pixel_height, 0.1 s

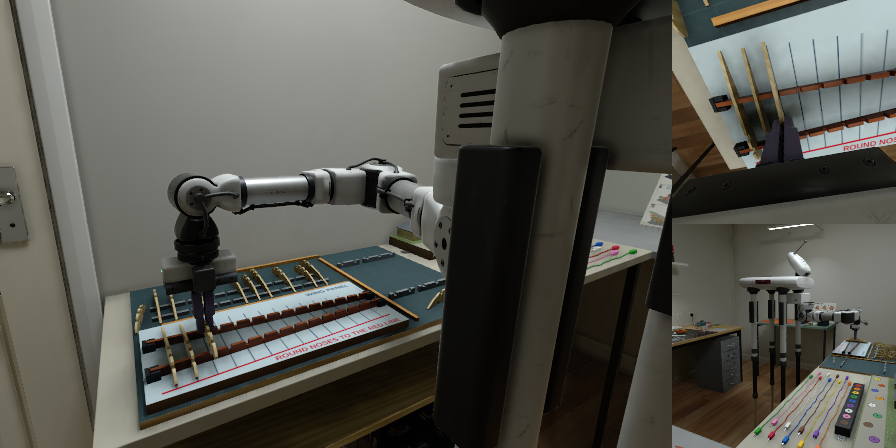R -226 312 563, -1 100 0, 87 1 50, 3. Base. Camera 388, 0 24 97, 100 0 0

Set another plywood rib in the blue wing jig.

R204324073500500500497
